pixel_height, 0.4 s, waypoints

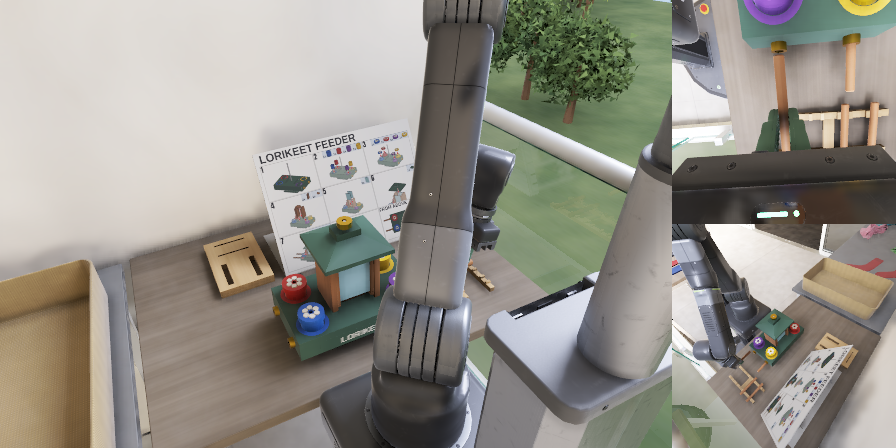R 220 645 754, -23 97 -10, -41 0 91, 11. Base. Camera 738, -3 57 82, 100 6 0

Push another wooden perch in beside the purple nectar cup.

R452278056500499500489
